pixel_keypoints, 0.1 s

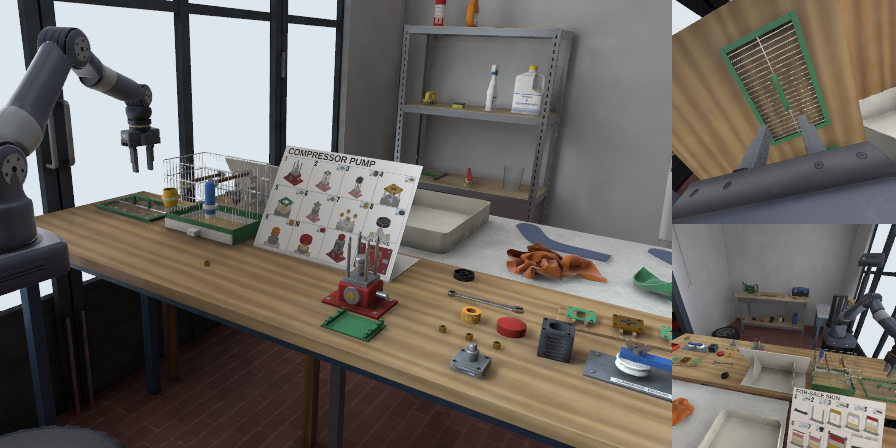R -612 -180 1767, -4 95 32, 62 -23 75, 42. Base. Camera 1362, 4 -95 -30

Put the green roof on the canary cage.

R302365515297422513312418514 B500500500
